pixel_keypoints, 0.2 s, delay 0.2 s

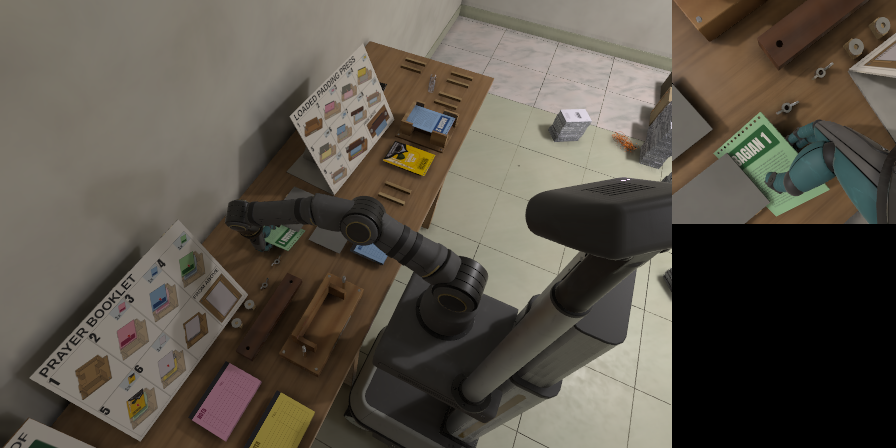R -186 26 1249, 33 -28 90, -24 90 36, 36, tips 13 23 104, 18 72 106, 3 72 105. Base. Camera 1097, 0 -57 -82

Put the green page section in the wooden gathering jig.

R415533502437503503434523500t500500500i500488500m500487500 B500500500
